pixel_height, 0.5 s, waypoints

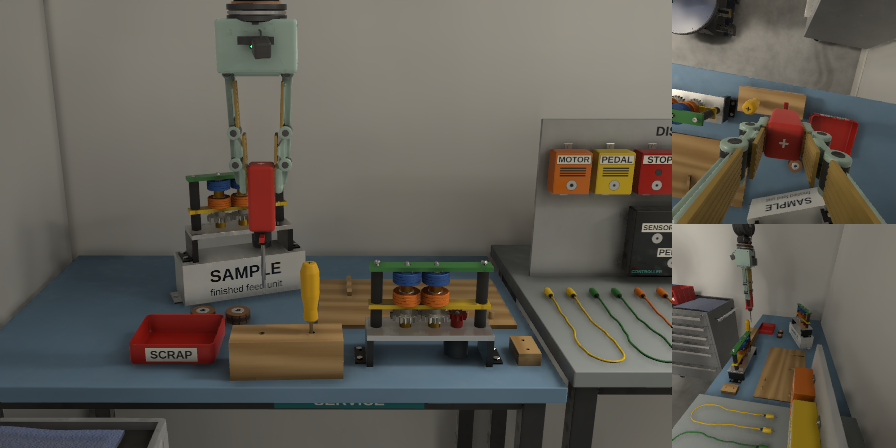R -118 249 1095, 0 100 0, -100 0 -4, 41. Camera 563, 0 29 96, 100 0 0

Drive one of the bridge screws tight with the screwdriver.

R314121398500500500489
